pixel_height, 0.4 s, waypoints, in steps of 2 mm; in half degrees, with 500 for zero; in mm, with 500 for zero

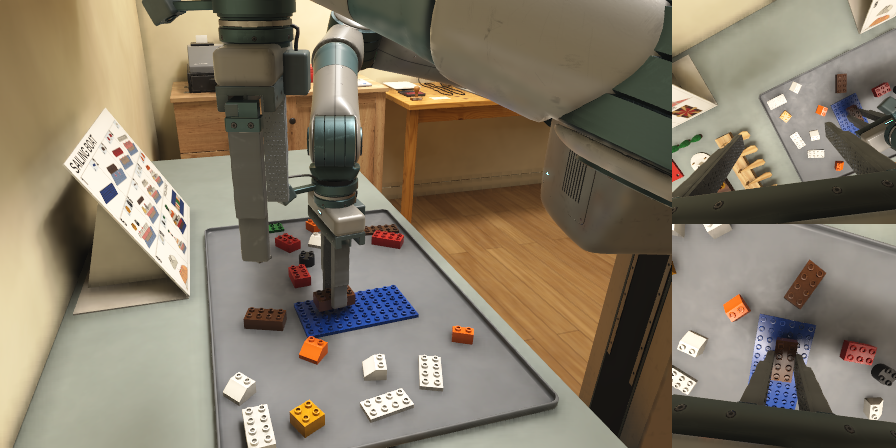R -3 449 691, 0 100 0, -36 0 93, 30. L -69 203 456, 0 100 0, 4 0 100, 128. Camera 1295, 0 42 91, 100 0 0

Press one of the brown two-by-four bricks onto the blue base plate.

R337296419500505499470 L267215545500500500500
